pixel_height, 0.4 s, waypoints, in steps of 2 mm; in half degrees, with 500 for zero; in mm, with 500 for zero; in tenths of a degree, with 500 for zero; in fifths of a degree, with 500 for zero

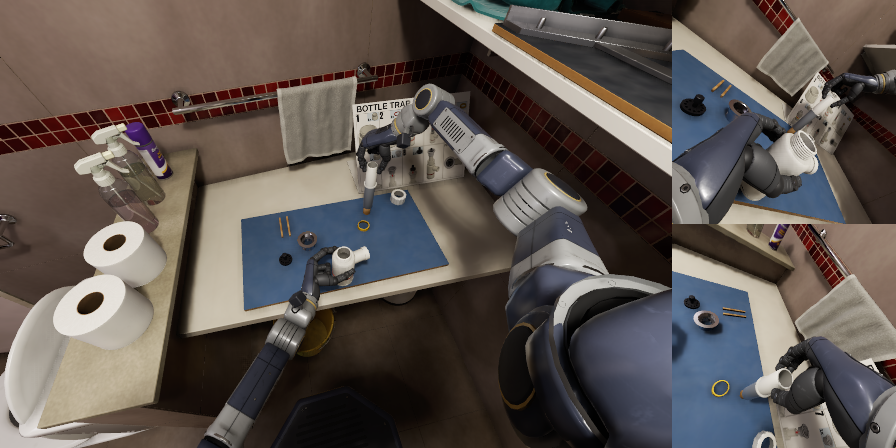R 103 511 600, 0 100 0, -90 0 44, 24, tips 15 26 124, 24 65 126, 6 65 125, -10 40 60, -21 41 54. L 18 624 360, 87 14 48, 48 0 -88, 51, tips 15 -10 124, 24 -76 126, 6 -77 125, -10 -42 56, -22 -41 51. Base. Head -14 52. Camera 1520, 0 79 61, 100 0 0

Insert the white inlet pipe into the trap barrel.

R372162513500500500485t503526492i497484495m500489496r500501497l500500498 L342260448500500500485t502464492i498520496m499519495r500500501l501500501 B500500500 E501500
